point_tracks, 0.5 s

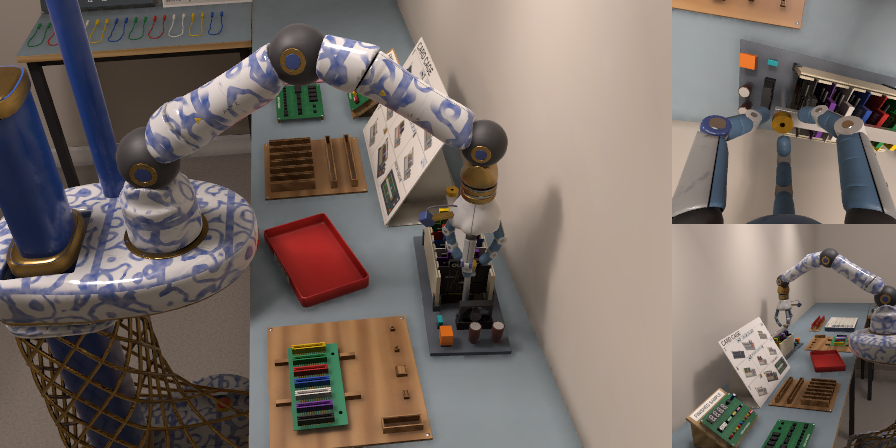R 244 66 1274, 3 78 63, 30 -61 74, 37, tips 0 -27 147, 23 13 147, -23 13 147. Base. Camera 1003, -3 -78 -63
0: (475.1, 207.2, 1.199)
1: (466.5, 269.6, 1.253)
2: (471.3, 249.3, 1.295)
3: (0.000, -0.027, 0.147)
4: (0.023, 0.013, 0.147)
5: (-0.023, 0.013, 0.147)
base: (0.000, 0.000, 0.000)

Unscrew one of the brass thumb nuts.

0: (475.2, 207.8, 1.198)
1: (454.1, 262.3, 1.270)
2: (483.8, 257.5, 1.277)
4: (0.023, 0.013, 0.146)
